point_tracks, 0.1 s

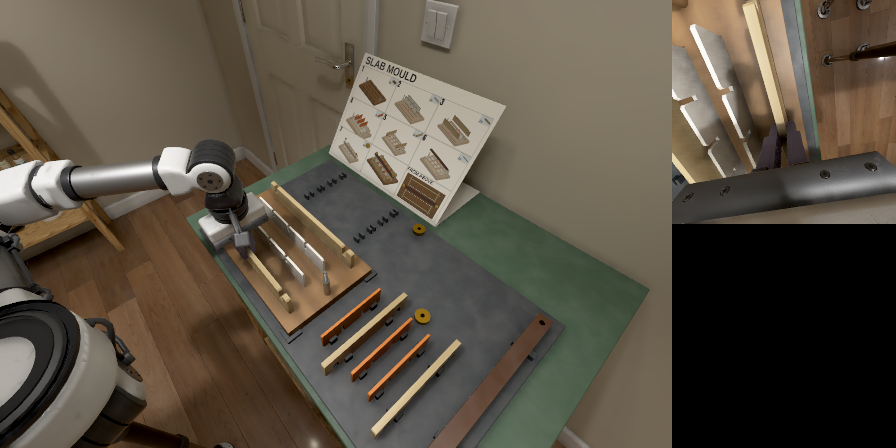R -187 55 659, 2 65 76, -77 50 -40, 9. Base. Camera 596, -4 -67 -74
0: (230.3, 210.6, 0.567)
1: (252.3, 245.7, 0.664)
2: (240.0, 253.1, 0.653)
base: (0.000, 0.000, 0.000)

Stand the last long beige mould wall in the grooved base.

0: (230.8, 212.0, 0.573)
1: (251.1, 248.1, 0.668)
2: (242.7, 253.3, 0.660)
